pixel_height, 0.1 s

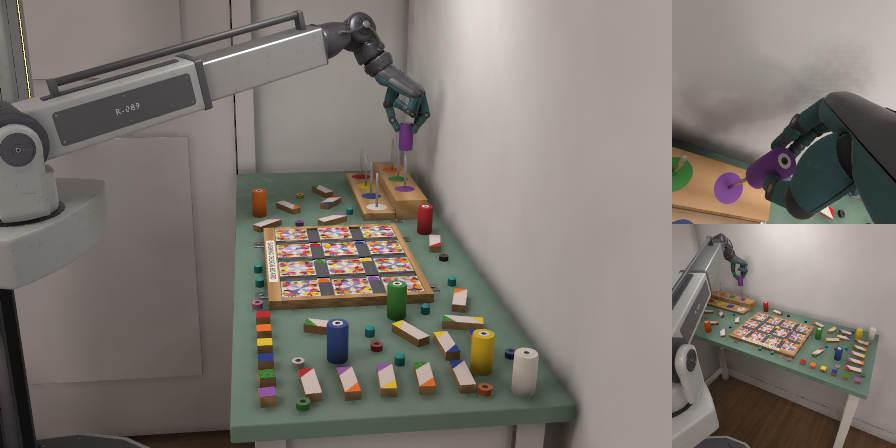R 155 368 1671, 0 100 -1, 99 0 -17, 23, tips 15 29 121, 24 67 123, 6 67 122, -8 28 65, -17 31 57. Base. Camera 557, 0 34 94, 100 0 0

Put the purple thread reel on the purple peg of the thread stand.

R406129180500500500485t502515495i498492498m500492497r500500499l501500501 B500500500
